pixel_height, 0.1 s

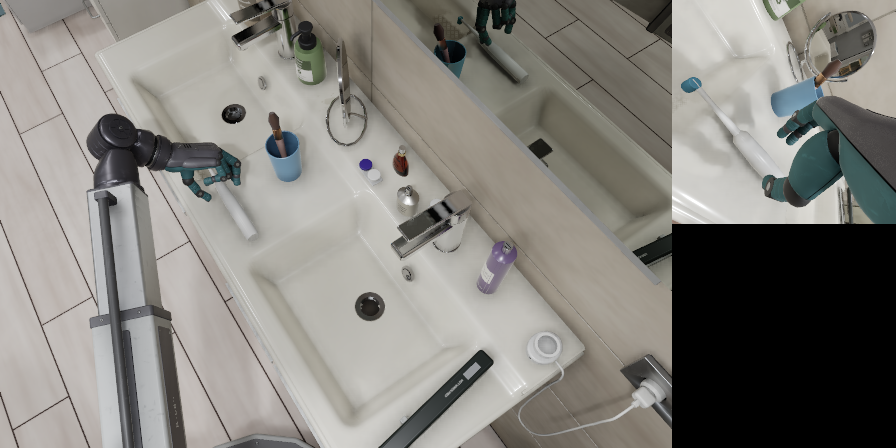R -283 927 560, 28 91 -32, 84 -7 54, 49, tips 14 15 122, 24 80 123, 7 80 123, -9 31 78, -18 32 70. Camera 985, -5 89 45, 100 6 0

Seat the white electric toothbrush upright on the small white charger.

R222188047501501500495t501504499i500499500m500499500r500500500l500500500
